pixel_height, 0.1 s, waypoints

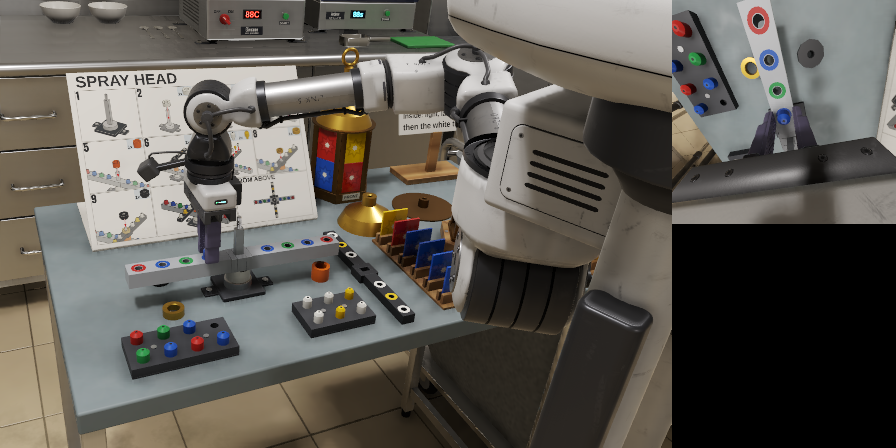R -148 512 869, -1 100 -1, -44 1 90, 25. Base. Camera 590, 4 46 89, 100 -9 0

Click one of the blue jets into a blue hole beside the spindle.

R208249078501499500504 B500500500
